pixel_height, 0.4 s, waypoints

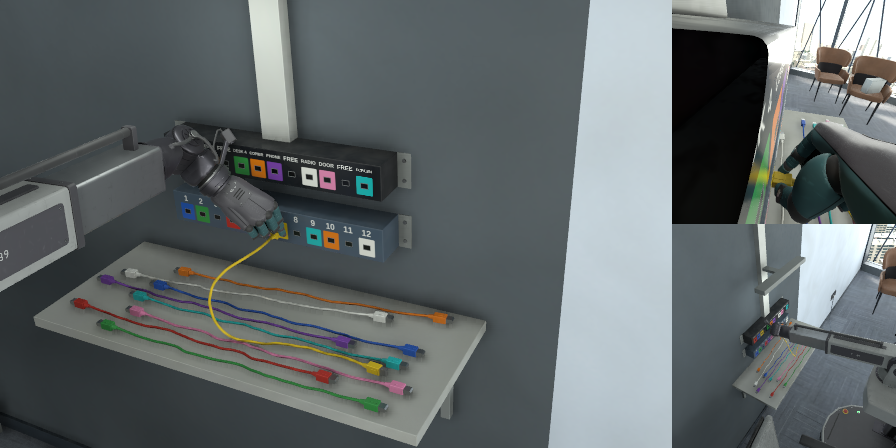R -150 668 1292, 29 87 40, 76 5 -65, 0, tips 11 41 120, 16 64 122, 7 32 69, -8 29 64, -17 31 56. Base. Camera 820, -2 46 89, 100 5 0

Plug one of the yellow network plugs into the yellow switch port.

R273230151498477495500t500500500i500501500m500500499r500500499l500500499 B500500500
